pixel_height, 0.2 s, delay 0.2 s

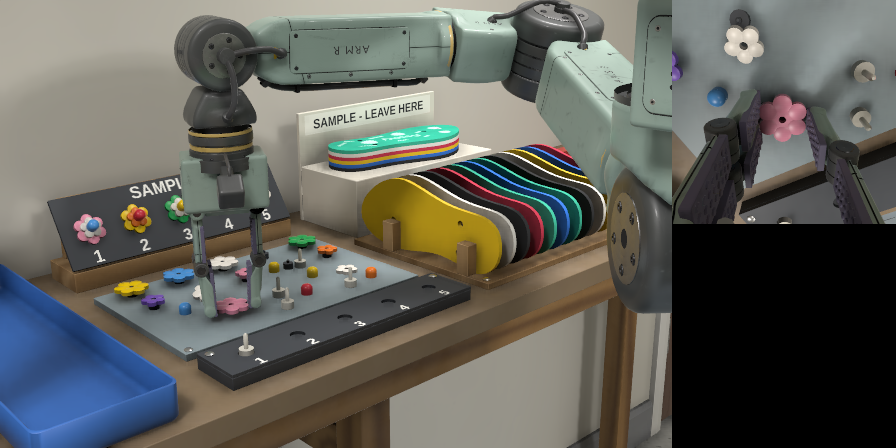R -119 332 859, 0 100 0, 98 0 21, 33. Base. Camera 357, -1 29 96, 100 3 0

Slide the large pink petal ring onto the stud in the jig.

R230274059500474500491 B500500500
